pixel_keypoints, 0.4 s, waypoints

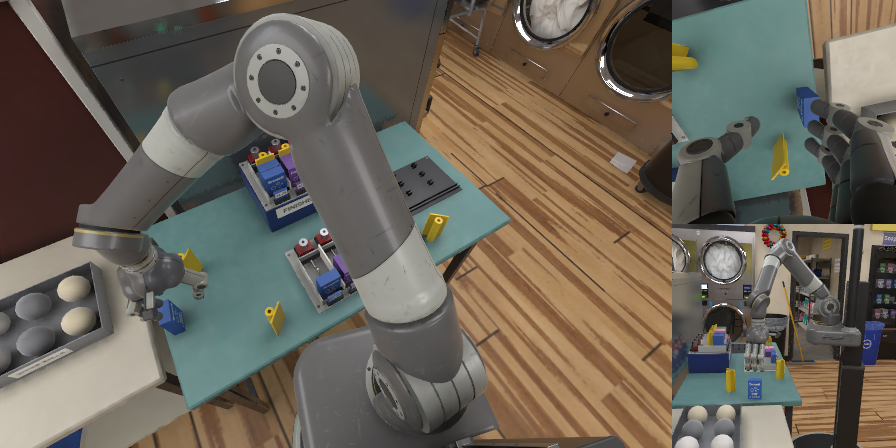R -360 165 733, -4 57 82, -96 19 -18, 65, tips 0 -45 176, 30 43 178, 0 43 178, -30 43 178. Base. Head -14 56. Camera 1704, 0 -56 -83

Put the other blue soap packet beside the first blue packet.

R295585503341608508298631495t500499500i500500500m500500500r500500500 B500500500
